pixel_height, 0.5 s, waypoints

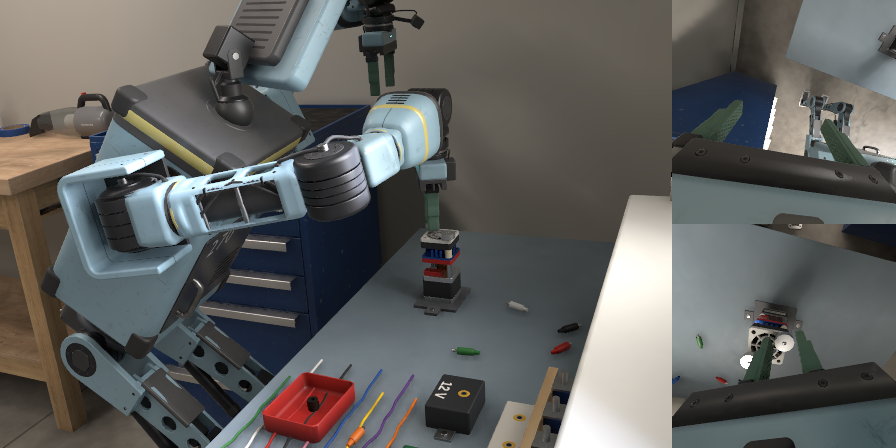R 139 452 1277, 0 100 0, 1 0 100, 33. L 84 257 1657, 0 100 0, -33 0 -94, 110. Base. Camera 599, -3 33 94, 100 9 0

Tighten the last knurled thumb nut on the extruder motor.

R431219147500504500487 B500500500
